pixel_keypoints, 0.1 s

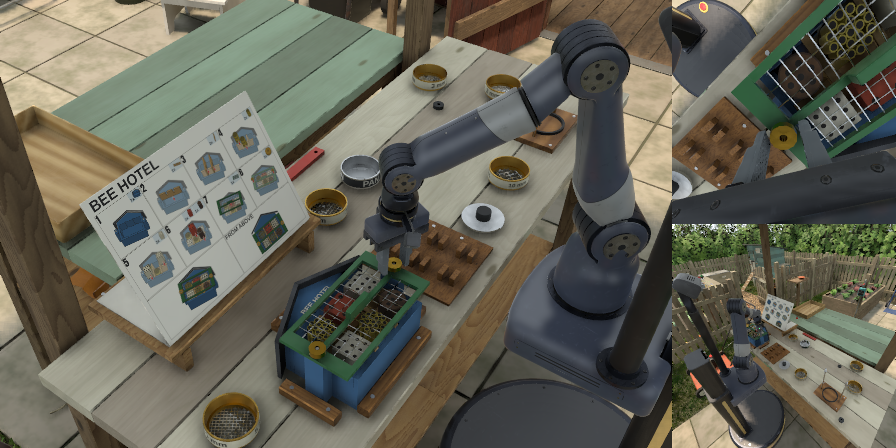R 108 73 1402, 0 74 68, -86 34 -37, 37. Base. Camera 1139, 0 -74 -67

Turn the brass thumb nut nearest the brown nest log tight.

R560484500565547500549565499 B500500500
